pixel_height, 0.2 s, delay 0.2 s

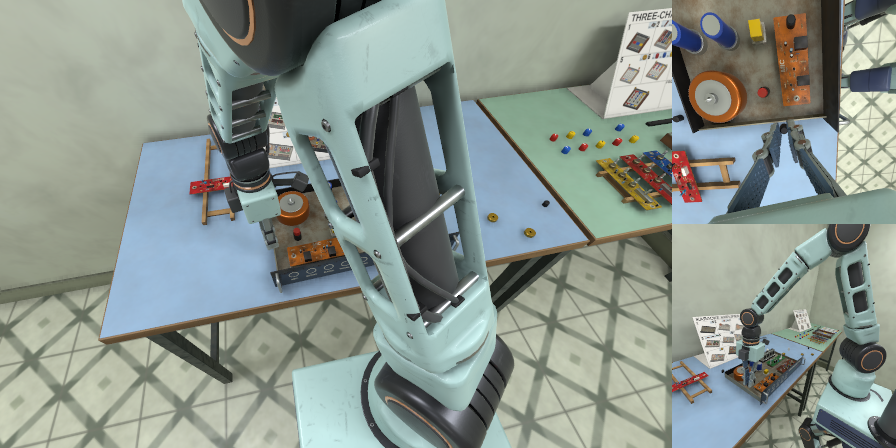R -143 565 374, -1 100 1, 38 1 -92, 13. Base. Camera 644, 0 81 59, 100 0 0

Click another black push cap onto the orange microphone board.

R290245072499519499487 B500500500
